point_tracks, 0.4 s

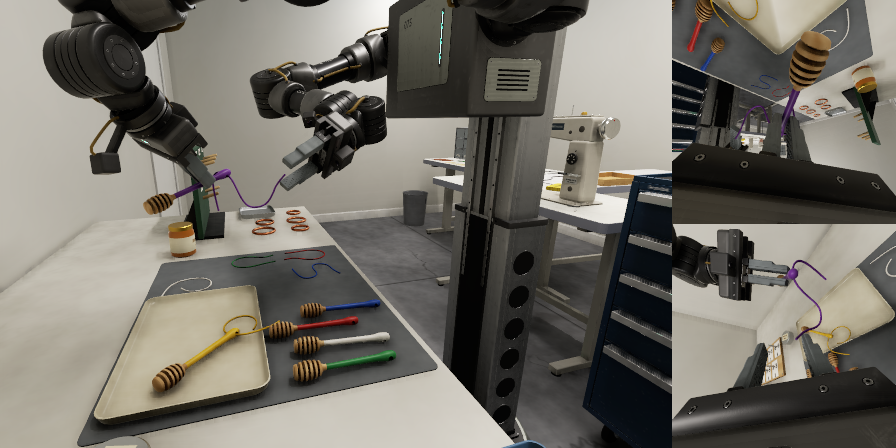R -76 -86 589, -66 56 -50, -20 51 83, 48. L -213 -74 568, 26 51 82, -80 -36 48, 9. Base. Camera 332, -1 -96 -28
0: (337.0, 139.3, 0.649)
1: (291.3, 157.3, 0.560)
2: (287.4, 183.7, 0.617)
10: (150.1, 120.2, 0.470)
11: (196.3, 173.8, 0.575)
12: (207.5, 179.1, 0.562)
base: (0.000, 0.000, 0.000)

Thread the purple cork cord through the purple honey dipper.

0: (319.9, 119.8, 0.684)
1: (283.5, 124.6, 0.573)
2: (274.6, 167.1, 0.652)
10: (166.2, 164.3, 0.494)
11: (193.1, 219.6, 0.588)
12: (202.9, 222.4, 0.582)
